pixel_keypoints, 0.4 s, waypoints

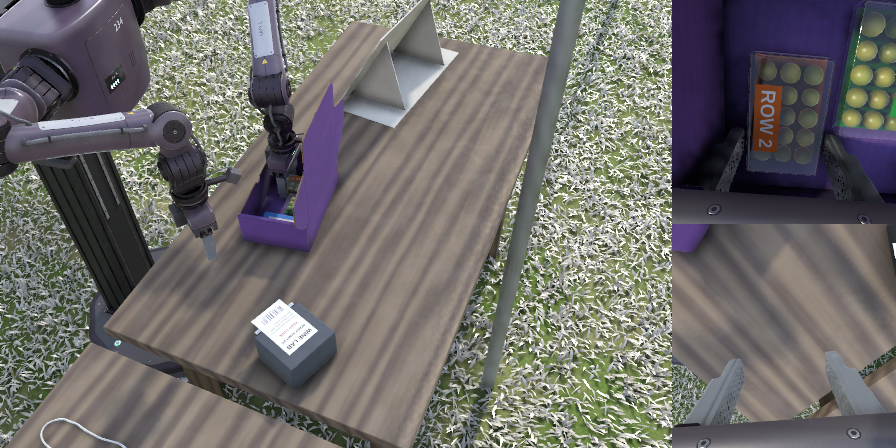R -264 35 1323, 6 68 73, 48 62 -62, 67. L -119 -103 1665, 6 68 73, -28 71 -64, 65. Base. Camera 1156, -6 -68 -73

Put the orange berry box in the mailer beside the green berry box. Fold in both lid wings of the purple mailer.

R368444494372491490390521503 L443323447443400449456367450 B500500500
